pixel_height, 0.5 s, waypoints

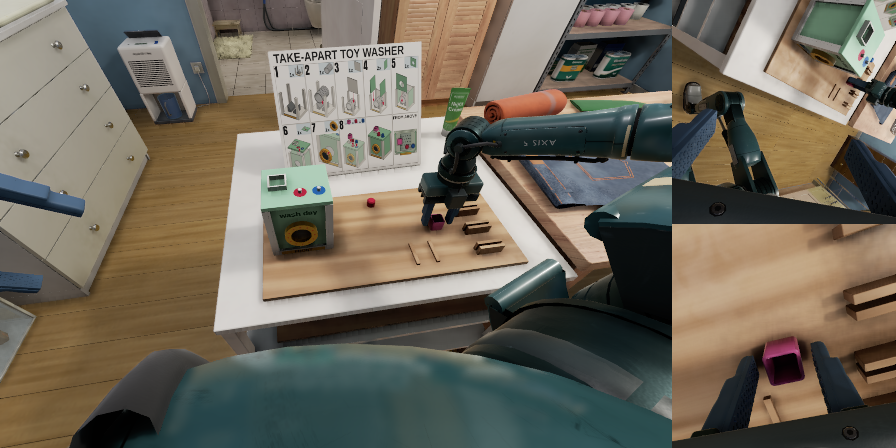R 232 487 440, 0 100 0, 100 0 9, 46. L -311 248 184, 60 74 30, 65 -67 36, 110. Base. Head -29 49. Camera 524, 0 75 66, 100 0 0

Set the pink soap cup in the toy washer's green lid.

R436218037500500501479 B500500500
